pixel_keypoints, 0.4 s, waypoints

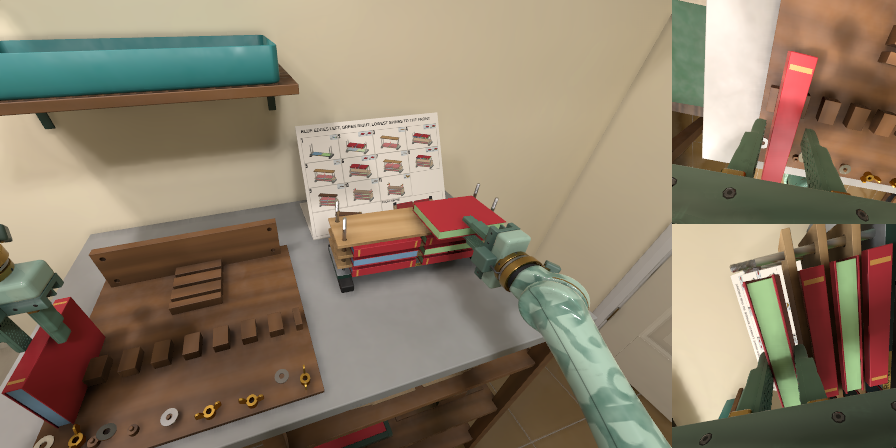R 274 7 596, -23 -54 81, 2 83 56, 22. L -427 164 415, 0 81 59, 96 -17 24, 38. Base. Head 18 37. Camera 511, 0 -80 -60

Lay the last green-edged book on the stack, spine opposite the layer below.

R671564507631501516628513495 L161604546240675538194691540 B500500500 E501500
